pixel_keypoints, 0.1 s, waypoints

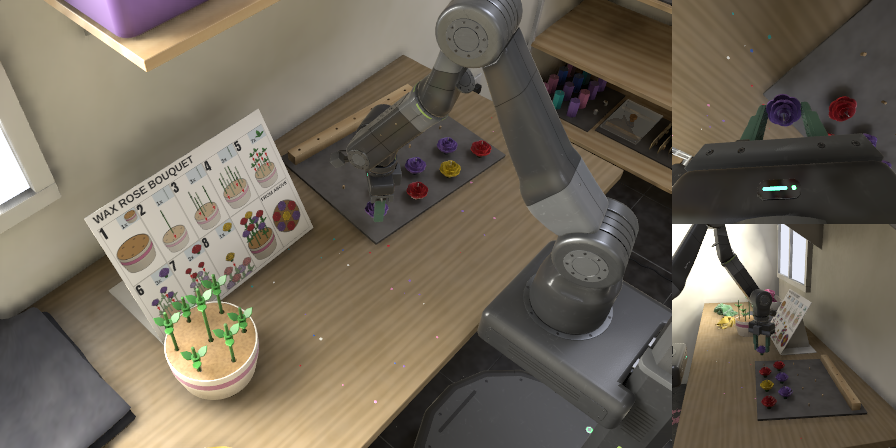R 89 -38 1468, 0 65 76, -10 -75 65, 48. Base. Camera 1988, 0 -65 -76

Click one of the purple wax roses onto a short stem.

R529425468529501471525469469 B501500500
